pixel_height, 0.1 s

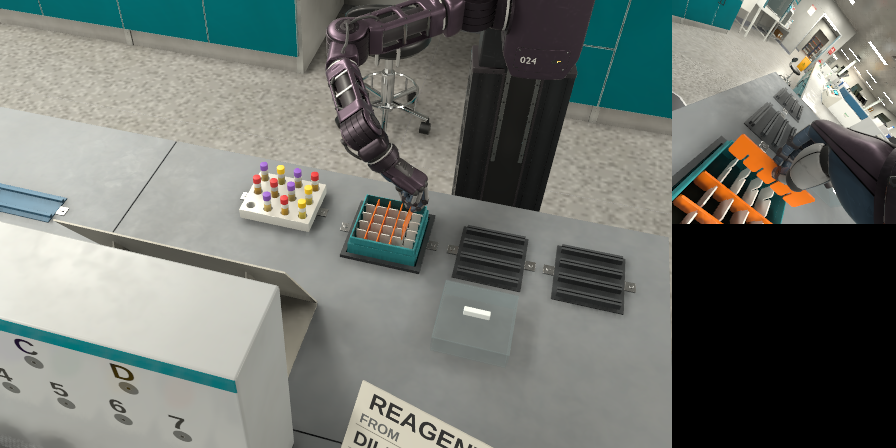R 148 1048 1072, 5 100 -8, 95 -7 -29, 0, tips 13 35 104, 20 45 105, 5 45 105, -8 35 47, -18 35 43. Base. Camera 1158, 0 72 70, 100 1 0

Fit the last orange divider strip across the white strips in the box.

R408205104500500500500t501510496i499495499m500495497r500500500l500500500 B500500500
